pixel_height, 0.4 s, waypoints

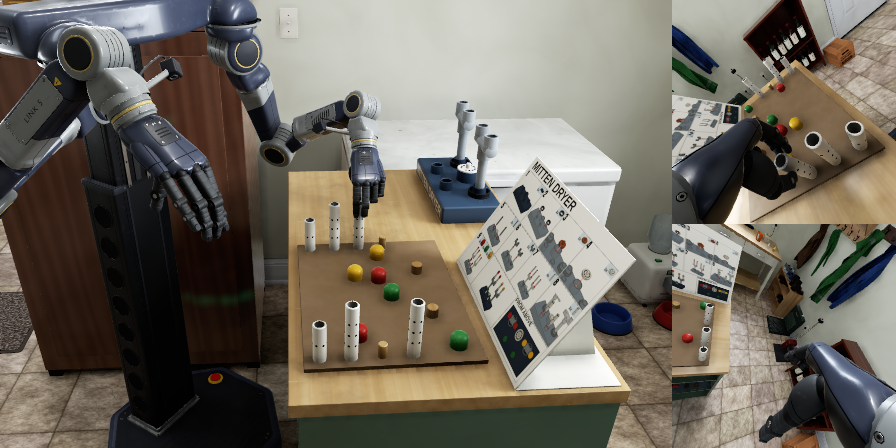R -201 386 732, 0 100 0, 86 0 -52, 96, tips 15 -12 123, 21 106 124, 4 106 125, -13 107 122, -28 104 102. L 59 639 1246, 0 100 0, -8 0 100, 26, tips 15 -26 124, 23 -67 125, 6 -67 125, -10 -40 66, -22 -39 60. Base. Camera 756, 0 48 88, 100 -1 0

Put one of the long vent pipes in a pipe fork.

R186213370 L358207117500500500490t500498500i500508500m500504500r500500500l500500500 B500500500
